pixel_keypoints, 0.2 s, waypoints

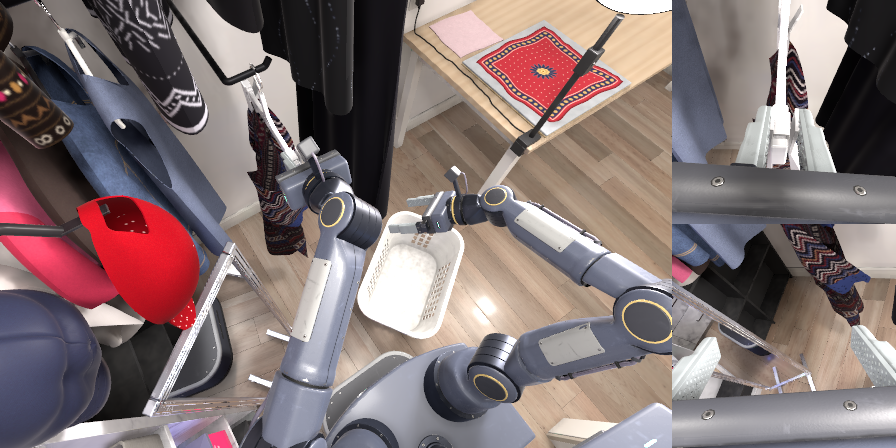R 166 -22 879, -78 7 62, 49 -55 68, 110. L -77 -125 656, -44 -54 72, 88 -44 20, 21. Camera 1881, -1 -43 -90

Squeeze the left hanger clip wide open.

L483443499470390501445406498
